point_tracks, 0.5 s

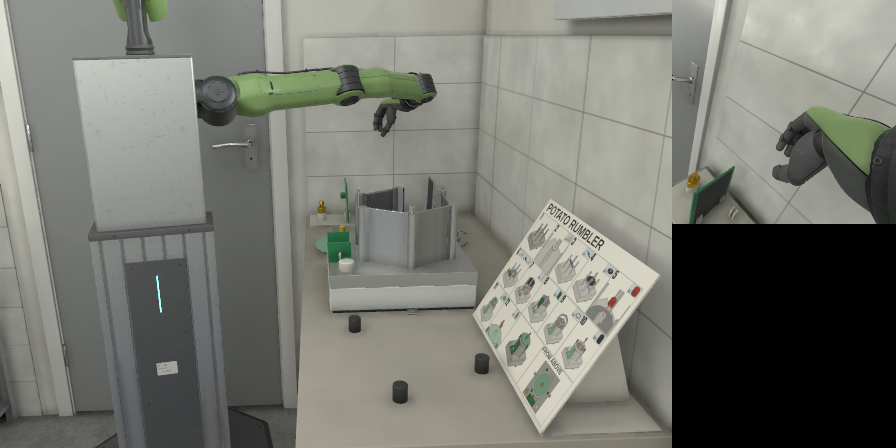R 144 -301 1948, -32 81 49, -34 -58 74, 21, tips 15 29 125, 24 65 125, 7 65 125, -10 40 66. Base. Camera 1360, -2 -95 -30
0: (393.9, 94.5, 1.889)
1: (382.7, 131.9, 1.932)
2: (377.5, 125.9, 1.963)
3: (0.015, 0.029, 0.125)
4: (0.024, 0.065, 0.125)
5: (0.007, 0.065, 0.125)
6: (-0.010, 0.040, 0.066)
base: (0.000, 0.000, 0.000)

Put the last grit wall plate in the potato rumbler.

0: (410.4, 107.5, 1.887)
1: (400.8, 141.7, 1.958)
2: (399.1, 133.5, 1.986)
5: (0.006, 0.065, 0.125)
